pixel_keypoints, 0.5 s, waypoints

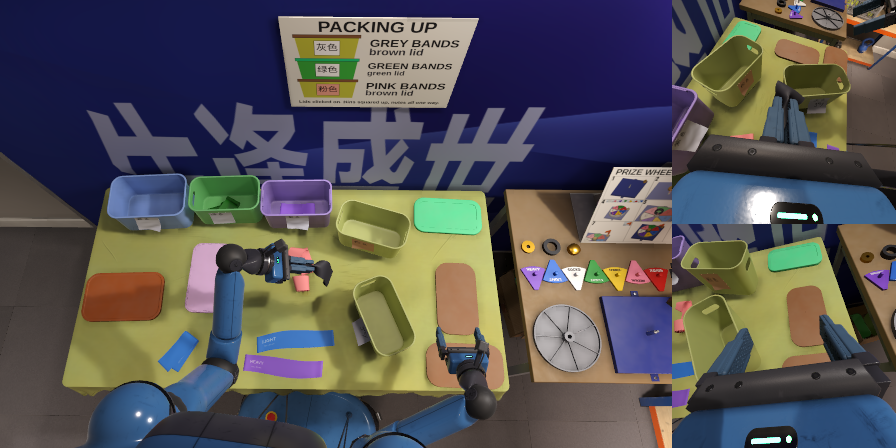R 334 300 1230, 1 -50 87, 100 1 -1, 94. L -77 117 1234, 81 14 57, 11 92 -37, 9. Base. Camera 2247, 0 -38 -93

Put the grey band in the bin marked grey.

R631712500 L497582435535605434536593432 B500500500
